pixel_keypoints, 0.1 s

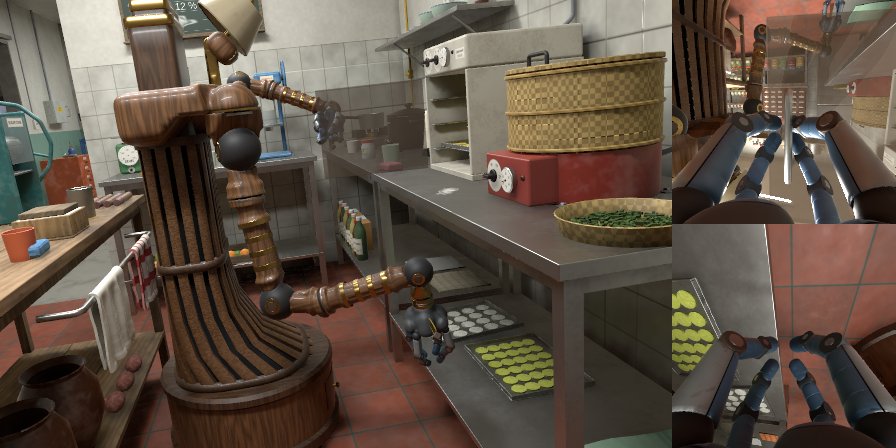R 278 382 1530, 20 89 40, -78 -10 61, 30, tips 0 -25 179, 24 0 179, 0 24 179, -24 0 179. L -32 -341 2018, -5 52 -86, 79 54 28, 17, tips 0 18 179, 18 0 179, 0 -18 179, -19 0 179. Camera 877, -11 -97 -22

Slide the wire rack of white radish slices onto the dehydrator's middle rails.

R587634535600686534585681533t500500500i500500500m500500500r500500500 L492350500493369499488363501t500500500i500500500m500500500r500500501
